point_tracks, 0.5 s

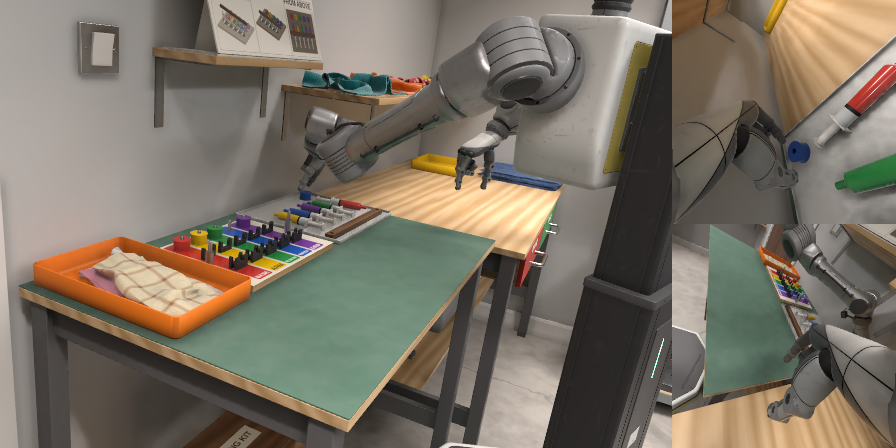R 367 -106 1519, -11 95 29, -91 2 -41, 47, tips 12 8 134, 16 94 136, 7 47 81, -11 43 71. L -87 -116 1648, -45 81 36, -29 25 -92, 29, tips 13 -20 134, 16 -82 135, 7 -47 80, -11 -44 71. Base. Camera 434, 11 -95 -29
0: (478.9, 139.5, 1.484)
1: (480.8, 183.8, 1.533)
2: (460.7, 183.6, 1.505)
3: (0.012, 0.008, 0.134)
4: (0.016, 0.094, 0.136)
5: (0.007, 0.047, 0.081)
6: (-0.011, 0.043, 0.071)
10: (323.6, 148.0, 1.604)
11: (302.5, 184.9, 1.625)
12: (308.1, 181.8, 1.670)
13: (0.013, -0.020, 0.134)
14: (0.016, -0.082, 0.135)
15: (0.007, -0.047, 0.080)
16: (-0.011, -0.044, 0.071)
base: (0.000, 0.000, 0.000)

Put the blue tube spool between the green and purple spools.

0: (478.9, 139.5, 1.484)
1: (480.8, 183.8, 1.532)
2: (460.7, 183.6, 1.505)
4: (0.016, 0.093, 0.136)
5: (0.007, 0.047, 0.080)
6: (-0.011, 0.043, 0.072)
10: (324.0, 157.5, 1.621)
11: (303.1, 193.9, 1.642)
12: (308.6, 190.5, 1.687)
13: (0.013, -0.019, 0.134)
15: (0.006, -0.047, 0.080)
16: (-0.010, -0.044, 0.071)
